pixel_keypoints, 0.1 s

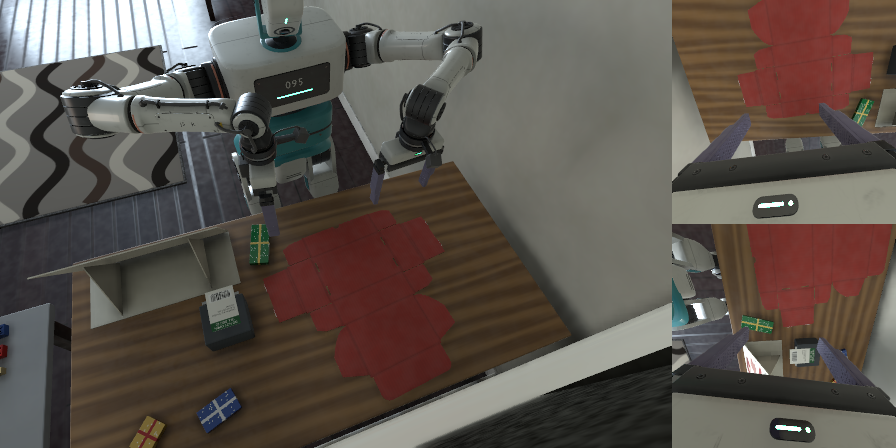R -150 -40 848, -1 58 82, 17 81 -57, 128. L 157 -86 899, -4 53 85, -91 33 -24, 128. Base. Camera 1042, 3 -52 -85

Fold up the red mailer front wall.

R427420500432438500436512500 L571397499535461500587433499 B503500530
